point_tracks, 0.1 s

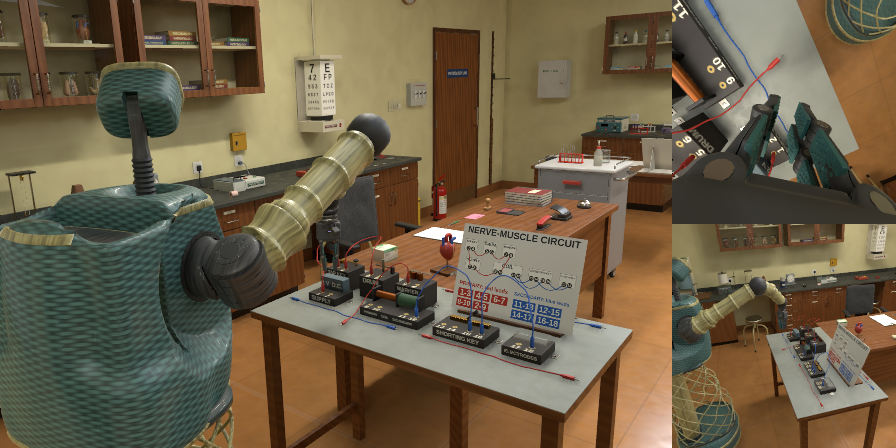R -22 137 2029, 3 98 18, -100 4 -5, 22. Base. Camera 817, -4 -97 -24
0: (327.5, 228.5, 2.007)
1: (334.8, 262.6, 2.030)
2: (322.6, 263.2, 2.028)
base: (0.000, 0.000, 0.000)

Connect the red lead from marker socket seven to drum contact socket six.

0: (329.6, 233.3, 2.020)
1: (336.7, 268.2, 2.025)
2: (324.6, 268.5, 2.027)
